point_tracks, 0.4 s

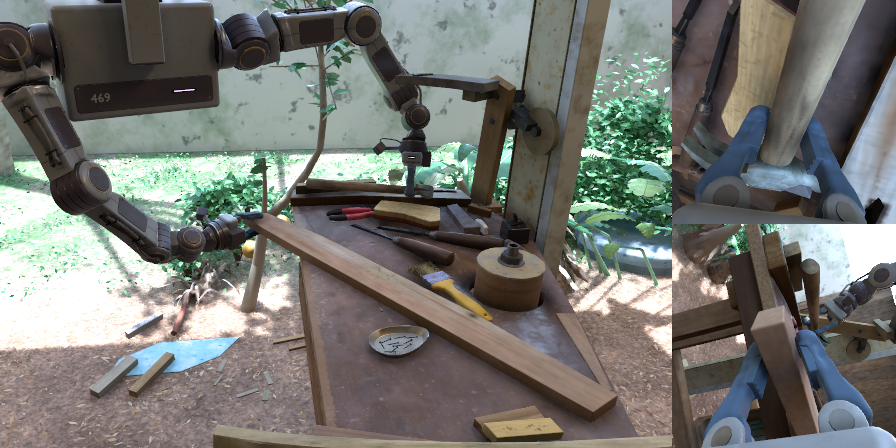R -186 -3 1393, 74 -27 61, 1 -91 -42, 19. L 181 -82 1454, -8 100 -1, 16 2 99, 23. Base. Camera 585, 2 -91 -41
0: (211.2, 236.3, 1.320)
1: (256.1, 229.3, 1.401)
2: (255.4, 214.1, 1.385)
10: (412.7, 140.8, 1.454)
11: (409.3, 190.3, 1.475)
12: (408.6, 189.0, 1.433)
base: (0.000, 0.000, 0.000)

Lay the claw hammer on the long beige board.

0: (211.2, 236.3, 1.320)
1: (255.9, 225.6, 1.397)
2: (255.6, 217.9, 1.389)
10: (399.5, 128.2, 1.446)
11: (396.3, 177.7, 1.458)
12: (395.7, 177.2, 1.438)
